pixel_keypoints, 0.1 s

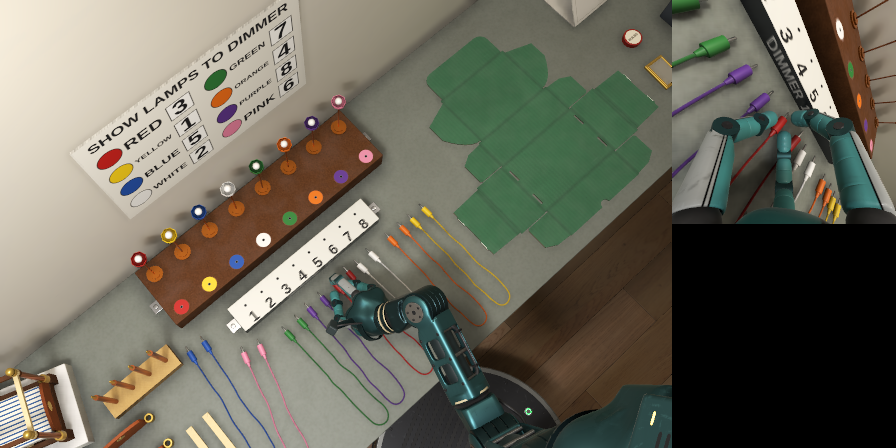R 8 130 1436, -52 -35 78, 42 -90 -12, 20, tips 0 -18 152, 16 9 152, -16 9 152. Base. Camera 2211, 0 -30 -96

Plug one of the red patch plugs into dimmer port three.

R536633501498608501508578500t500500500i500500500m500500500 B500500500
